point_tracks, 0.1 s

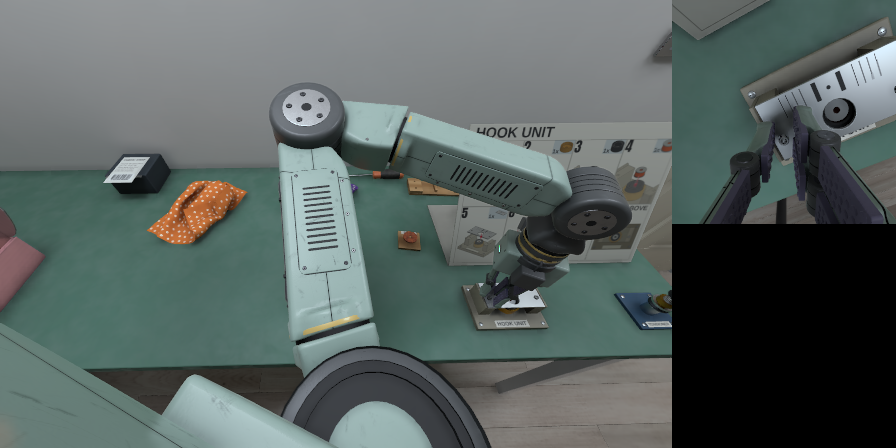R 310 133 512, 0 64 76, 91 32 -27, 14. Base. Head 22 50. Camera 1324, 0 -64 -77
0: (527.0, 257.2, 0.420)
1: (483.4, 287.1, 0.516)
2: (501.9, 293.8, 0.507)
base: (0.000, 0.000, 0.000)
head: (0.384, 0.872)

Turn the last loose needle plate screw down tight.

0: (524.8, 257.0, 0.420)
1: (482.4, 290.8, 0.511)
2: (499.1, 289.5, 0.513)
head: (0.383, 0.872)
